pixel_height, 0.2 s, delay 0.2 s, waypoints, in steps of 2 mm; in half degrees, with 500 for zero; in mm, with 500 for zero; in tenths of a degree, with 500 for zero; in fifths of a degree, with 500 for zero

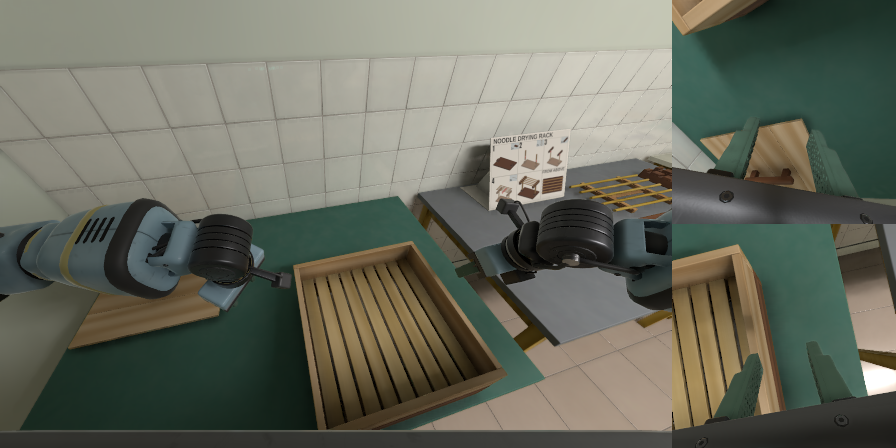R 298 401 298, -10 91 40, 96 -1 27, 45. L -200 419 260, -23 93 28, -40 17 -90, 48. Base. Head 0 42. Camera 1405, 0 67 74, 100 0 0

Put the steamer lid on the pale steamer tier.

R488263505500501500500 L195269493505408482504 B500500500
